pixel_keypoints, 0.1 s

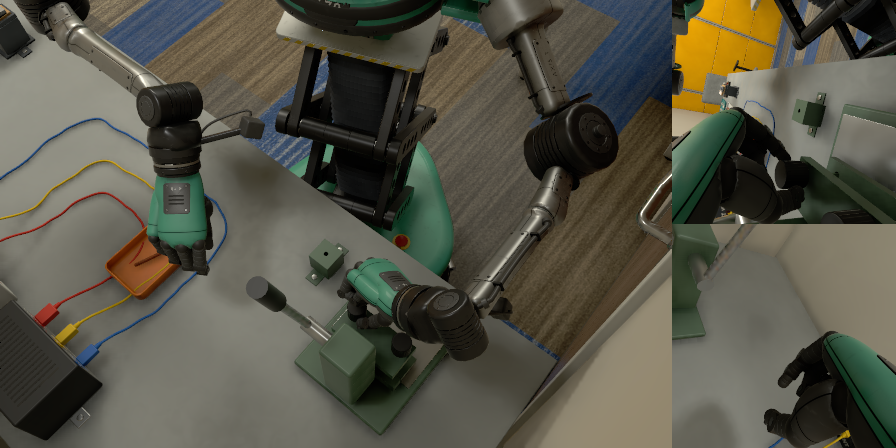R -185 44 906, 4 55 84, 0 84 -55, 14, tips 15 27 124, 15 67 125, 6 44 74, -9 40 66, -21 39 59. L 32 119 910, -44 50 75, 30 86 -40, 15, tips 15 -26 125, 16 -67 126, 7 -45 63, -10 -43 56, -22 -42 51. Base. Camera 958, -4 -49 -87

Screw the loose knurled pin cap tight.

R350472500371531498369557501t500500500i500500500m500500500r500500500l500500500 L556538516532635502512608499t500503500i500497500m500500500r500500500l500500500 B500500500
